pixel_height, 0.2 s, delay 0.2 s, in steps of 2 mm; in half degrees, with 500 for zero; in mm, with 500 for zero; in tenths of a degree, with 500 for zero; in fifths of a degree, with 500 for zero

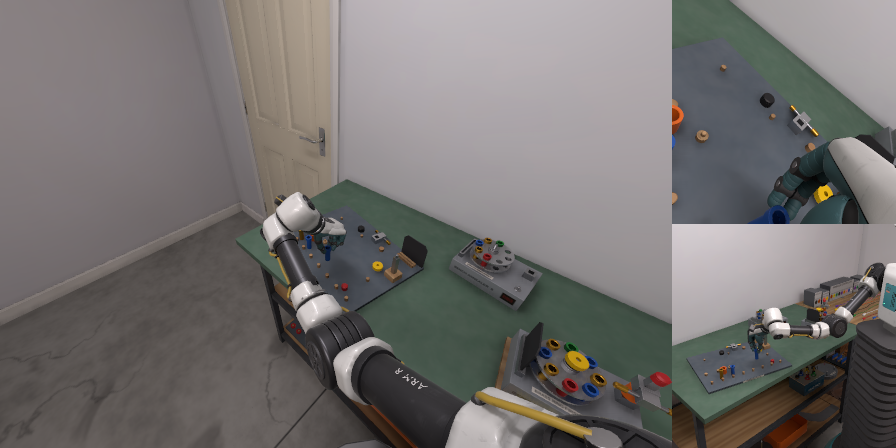R -23 549 575, 0 100 0, 72 0 70, 14, tips 16 32 124, 24 62 125, 6 61 126, -10 42 57, -22 40 52. Base. Head -22 38. Camera 1524, 0 62 78, 100 0 0

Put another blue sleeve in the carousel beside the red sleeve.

R345223510500478500486t501513496i499494498m500492497r500501499l500501499
